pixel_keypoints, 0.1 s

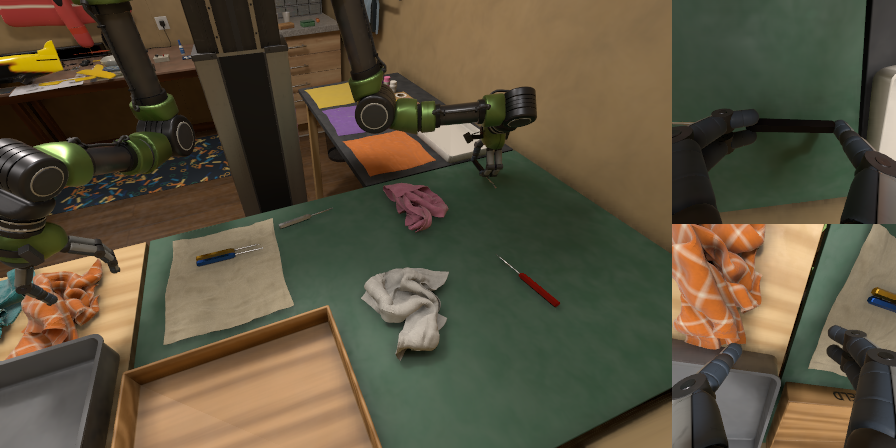R -491 109 585, 10 67 73, 77 -52 37, 95, tips 0 -56 146, 12 55 147, -12 55 146. L 450 -171 942, 4 72 70, -2 -70 72, 80, tips 0 63 145, 12 -33 132, -12 -35 132. Base. Camera 600, -4 -71 -70

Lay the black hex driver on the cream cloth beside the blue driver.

R194524500215608502276558498t500500500i500500500m500500500 L657364484641408480652431490t500488502i500505498m500508498 B500500500
